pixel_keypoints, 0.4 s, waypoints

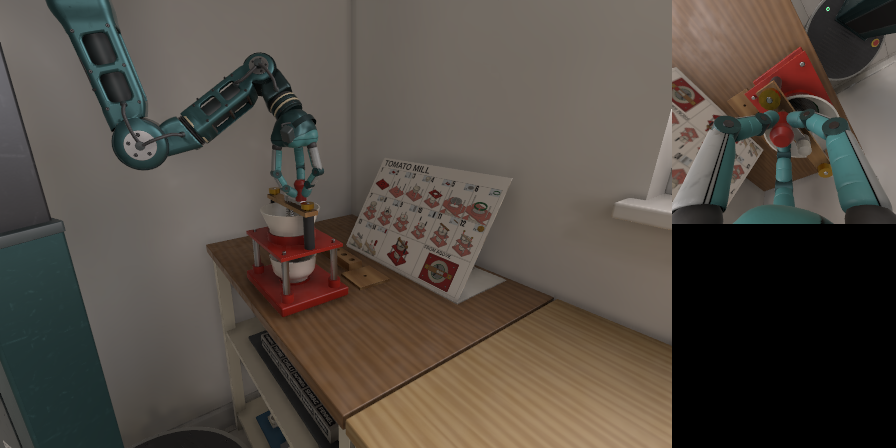R -77 -71 733, 5 95 30, -86 -12 51, 16, tips 0 -15 151, 11 6 150, -18 10 152. Base. Camera 420, -1 -95 -32

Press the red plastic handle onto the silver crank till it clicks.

R459362501470451498455449502t500499500i501500500m499500500 B500500500
